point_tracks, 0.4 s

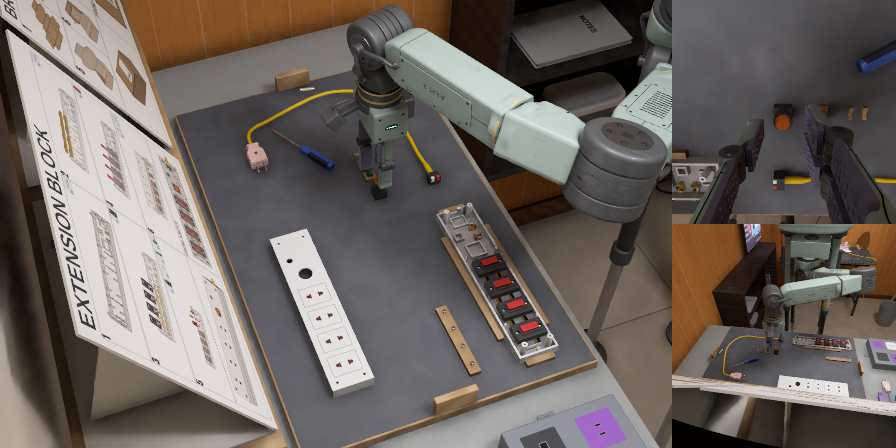R 65 -85 1442, 2 65 76, -34 -71 62, 35. Base. Camera 1124, -2 -65 -76
0: (379.1, 107.1, 1.351)
1: (385.0, 178.7, 1.425)
2: (371.5, 154.1, 1.459)
base: (0.000, 0.000, 0.000)

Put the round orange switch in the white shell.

0: (378.8, 113.3, 1.358)
1: (384.8, 184.0, 1.432)
2: (371.4, 159.2, 1.466)
